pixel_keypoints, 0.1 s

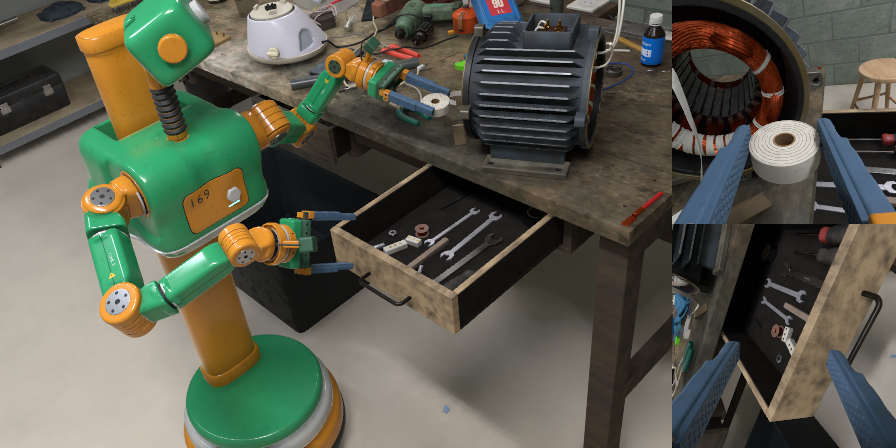R 19 31 1267, 76 -1 65, -5 100 7, 76. L 202 -247 1422, 84 42 -35, -55 64 -54, 57. Camera 932, -16 -79 -59

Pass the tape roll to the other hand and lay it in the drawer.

R460495499512455502513536494 L543288484578345486599316476
